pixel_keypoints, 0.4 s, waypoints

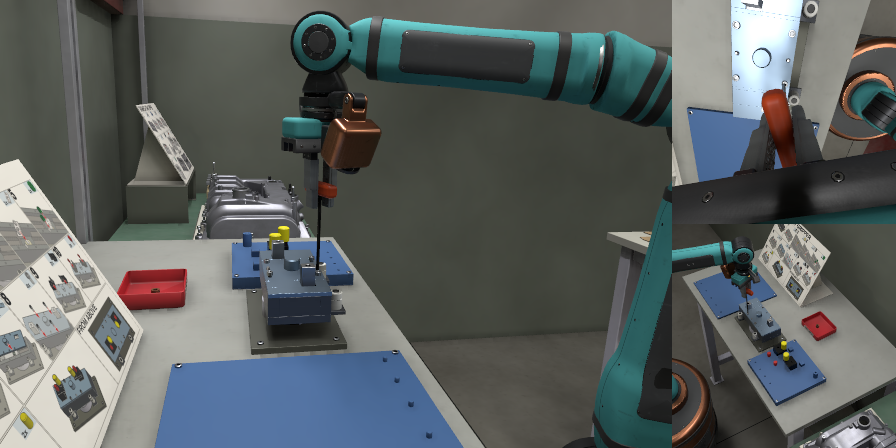R -24 -38 810, -4 97 23, 85 -9 52, 17. Camera 1241, 3 -97 -23

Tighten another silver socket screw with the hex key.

R484348501477468506488467497
